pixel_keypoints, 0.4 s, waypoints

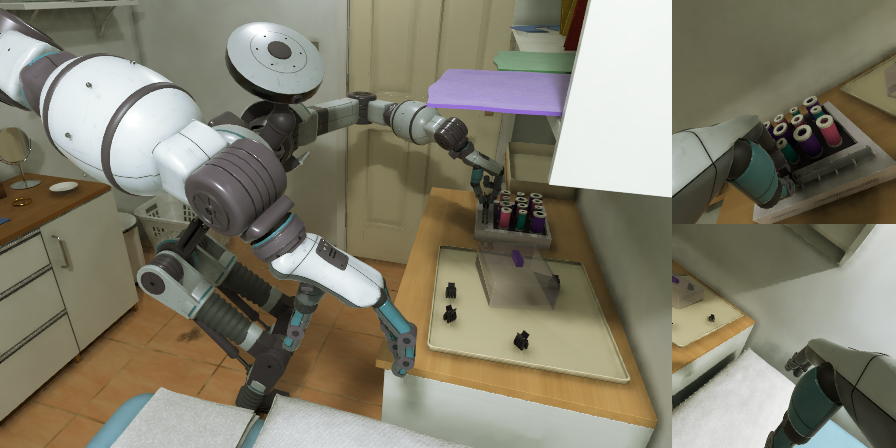R 11 159 592, 0 89 45, 98 9 -18, 119, tips 21 -14 152, 30 130 154, 6 130 155. L 508 -87 1534, 12 90 43, -98 3 20, 1, tips 22 -41 153, 25 -69 155, 9 -56 79. Base. Camera 701, 0 -89 -45

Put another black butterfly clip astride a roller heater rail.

R509565500 L650414503644464504653464502t500501500i500499500m500500500 B500500500
